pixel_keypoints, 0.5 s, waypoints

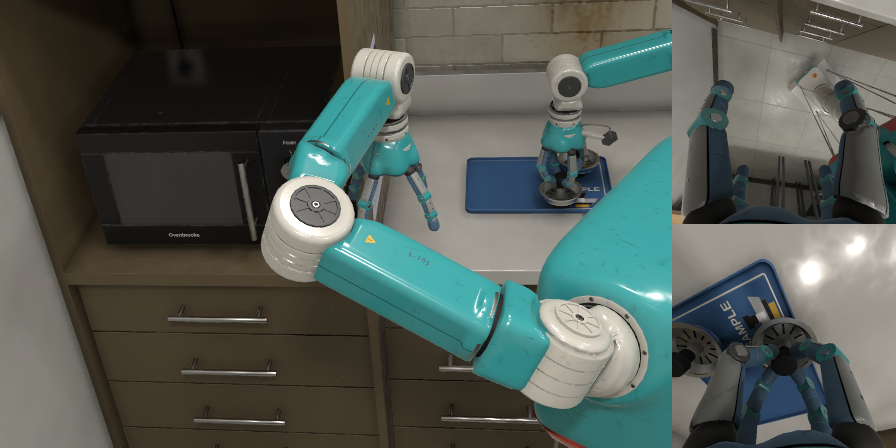R 438 -92 1821, 9 81 58, -97 21 -14, 20, tips 0 -17 122, 17 0 121, 0 17 122, -17 0 121. L 82 -23 1369, 9 82 57, 64 -49 59, 126, tips 0 73 123, 73 0 123, 0 -73 123, -73 0 123. Base. Camera 1073, -9 -82 -57

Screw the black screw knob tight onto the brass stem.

R725354504727438497718430510t500521487i470500480m500470480r529500480 L550368501584440501524511501 B500500500
